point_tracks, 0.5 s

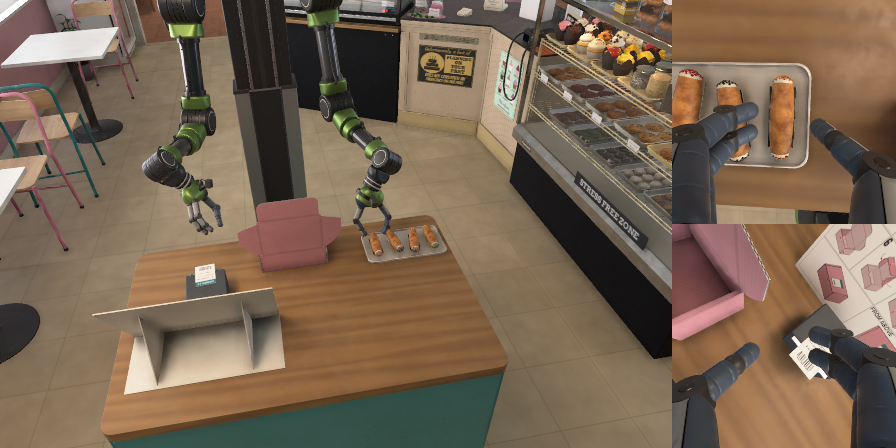R -378 5 1529, 48 87 9, -37 29 -88, 45, tips 0 -31 145, 12 31 147, -12 30 146. L 126 21 1653, 15 94 31, -99 16 0, 48, tips 0 33 146, 12 -31 146, -12 -32 147. Base. Camera 1123, -4 -79 -62
0: (192.2, 190.3, 1.519)
1: (218.2, 221.5, 1.558)
2: (205.7, 227.7, 1.501)
3: (0.000, -0.031, 0.145)
4: (0.012, 0.031, 0.147)
5: (-0.012, 0.030, 0.146)
10: (368.3, 194.8, 1.616)
11: (363.0, 231.0, 1.653)
12: (383.0, 227.7, 1.654)
13: (0.000, 0.033, 0.146)
14: (0.012, -0.031, 0.146)
15: (-0.012, -0.032, 0.147)
base: (0.000, 0.000, 0.000)

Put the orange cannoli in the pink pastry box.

0: (192.2, 190.3, 1.519)
1: (218.1, 221.5, 1.557)
2: (205.7, 227.7, 1.501)
3: (0.000, -0.032, 0.145)
5: (-0.012, 0.031, 0.146)
10: (368.3, 200.6, 1.629)
11: (363.1, 236.4, 1.666)
12: (383.2, 232.9, 1.667)
14: (0.012, -0.032, 0.146)
